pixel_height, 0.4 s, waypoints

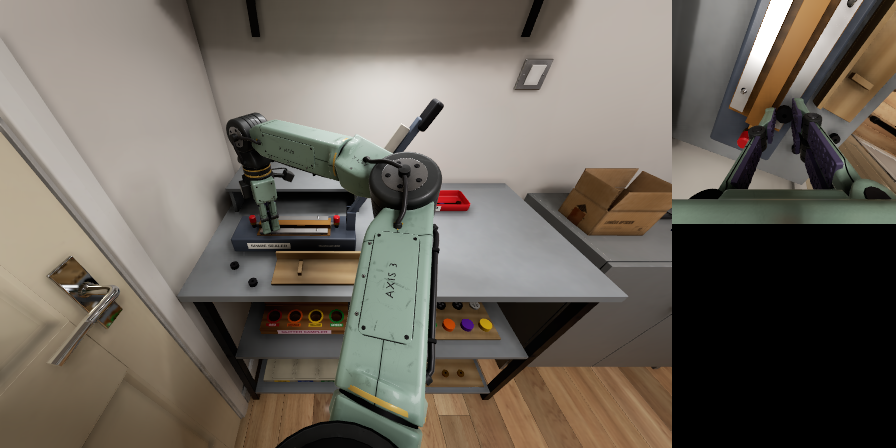R -184 419 531, 0 100 0, 48 0 -88, 20. Base. Head 0 38. Camera 509, 0 62 78, 100 0 0

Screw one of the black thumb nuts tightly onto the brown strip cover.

R268222091500501500511 B500500500
